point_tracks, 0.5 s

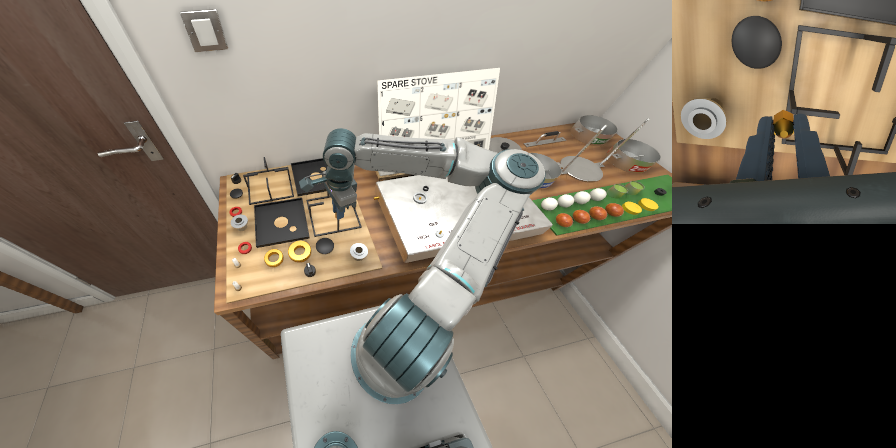R 7 -35 762, -1 58 82, -43 -74 52, 15. Base. Head -14 54. Camera 728, 0 -58 -81
0: (338.3, 181.7, 0.664)
1: (340.0, 215.2, 0.753)
2: (334.7, 206.5, 0.771)
base: (0.000, 0.000, 0.000)
head: (-0.237, 0.948)

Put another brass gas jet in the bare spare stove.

0: (384.1, 165.8, 0.681)
1: (380.2, 198.1, 0.775)
2: (374.9, 194.3, 0.783)
